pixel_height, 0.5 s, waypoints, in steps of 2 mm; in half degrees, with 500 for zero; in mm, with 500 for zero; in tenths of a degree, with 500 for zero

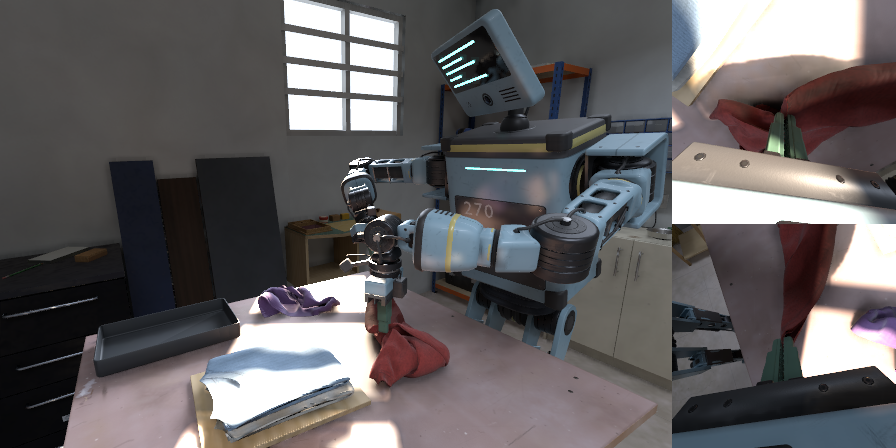R 120 342 991, 20 81 -54, -93 -1 -37, 3. L 99 385 688, 1 100 0, 48 0 87, 3. Base. Camera 1330, 0 22 98, 100 2 0

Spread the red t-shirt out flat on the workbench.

R377261494500500500502 L392334459500500500498 B500500500
